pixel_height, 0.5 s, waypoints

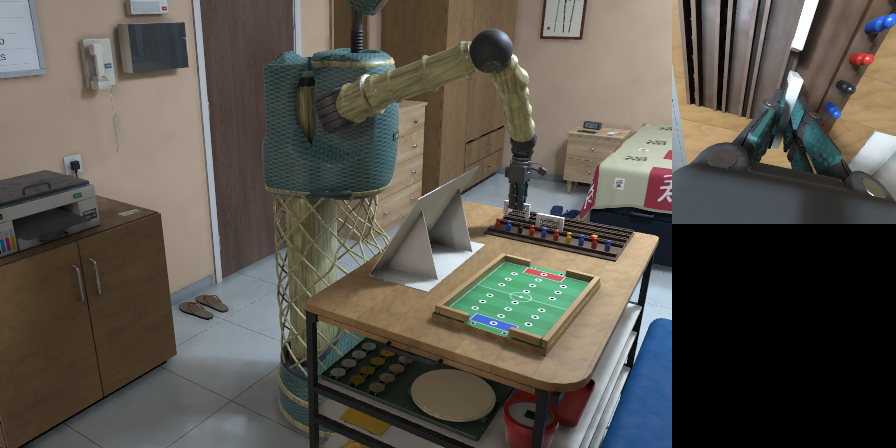R 632 658 1996, 0 100 0, -58 0 -81, 10. Base. Camera 749, 0 34 94, 100 1 0

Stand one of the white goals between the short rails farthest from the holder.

R520204131500501500490 B500500500
